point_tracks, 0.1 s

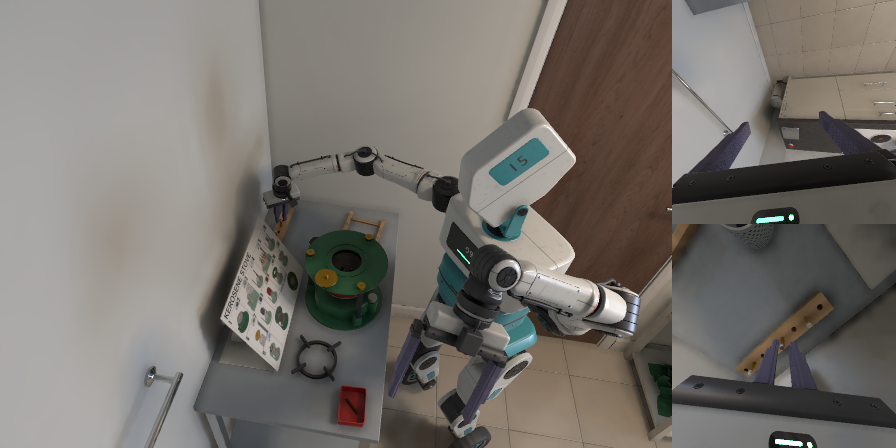R -219 -23 1860, -12 57 81, -90 29 -33, 20. L 163 303 805, -34 91 25, 94 34 5, 128. Base. Camera 1398, 4 -70 -71
0: (280.4, 198.6, 1.762)
1: (284.5, 215.7, 1.867)
2: (275.1, 218.5, 1.854)
10: (458.5, 340.8, 0.774)
11: (470.0, 413.3, 0.808)
12: (389.8, 386.0, 0.801)
base: (0.000, 0.000, 0.000)

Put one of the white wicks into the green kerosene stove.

0: (280.8, 199.1, 1.764)
1: (284.9, 216.0, 1.868)
2: (275.5, 218.9, 1.855)
